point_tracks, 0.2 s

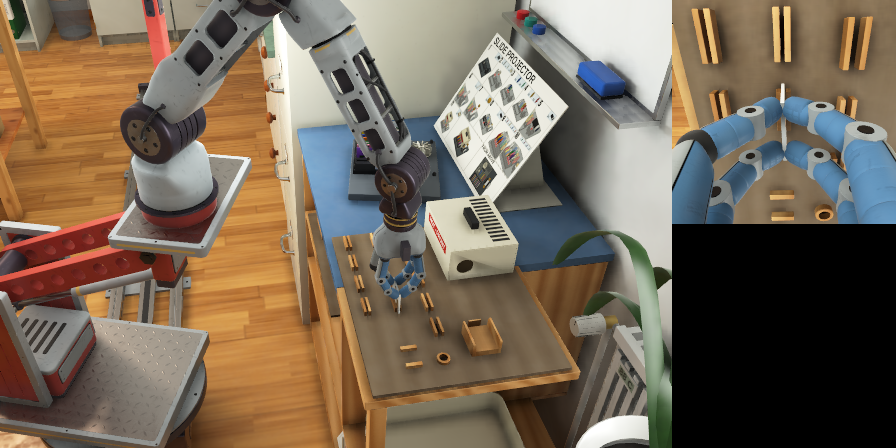R 116 116 1265, 2 80 61, 99 -12 12, 0, tips 19 -8 146, 18 7 147, -18 7 146, -18 -7 147. Base. Camera 924, -1 -79 -61
0: (398.5, 234.6, 1.192)
1: (390.8, 284.5, 1.264)
2: (401.0, 283.1, 1.266)
3: (0.019, -0.008, 0.146)
4: (0.018, 0.007, 0.147)
5: (-0.018, 0.007, 0.146)
6: (-0.018, -0.007, 0.147)
base: (0.000, 0.000, 0.000)

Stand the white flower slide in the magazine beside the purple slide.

0: (398.5, 233.7, 1.191)
1: (390.9, 283.7, 1.263)
2: (401.1, 282.4, 1.265)
3: (0.019, -0.003, 0.144)
4: (0.018, -0.002, 0.143)
5: (-0.018, -0.001, 0.142)
6: (-0.018, 0.001, 0.143)
